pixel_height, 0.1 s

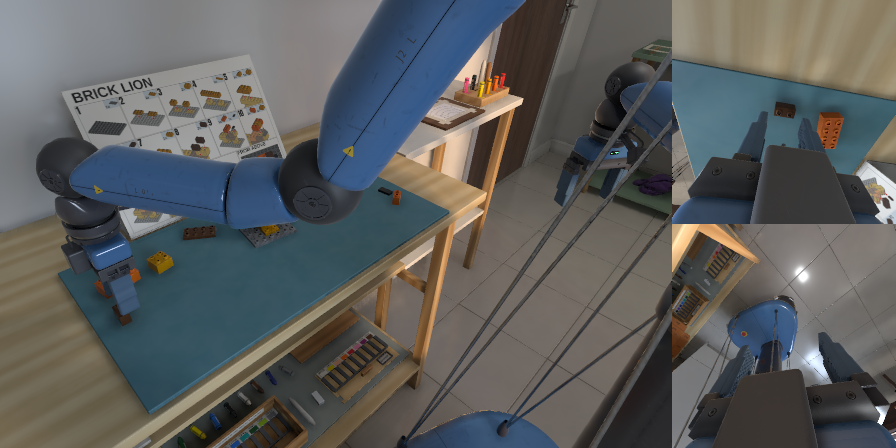R 510 448 737, 0 100 0, 98 0 21, 94. L -326 485 479, 0 100 0, -69 0 72, 45. Camera 539, 1 58 81, 100 -2 0

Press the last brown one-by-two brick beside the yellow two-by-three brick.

R584195092 L120294054500500500500
